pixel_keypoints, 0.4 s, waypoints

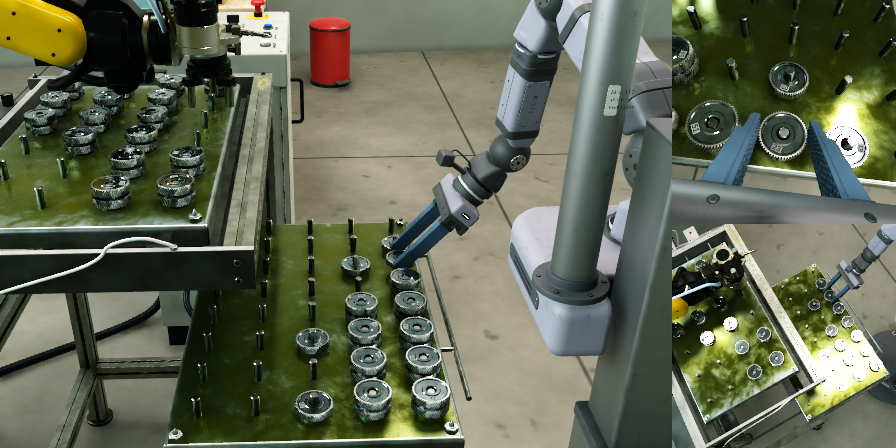R 119 57 1407, -67 66 33, -3 -47 88, 54. Camera 1452, 0 -88 -47

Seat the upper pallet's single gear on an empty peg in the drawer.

R609489504565566507560539501
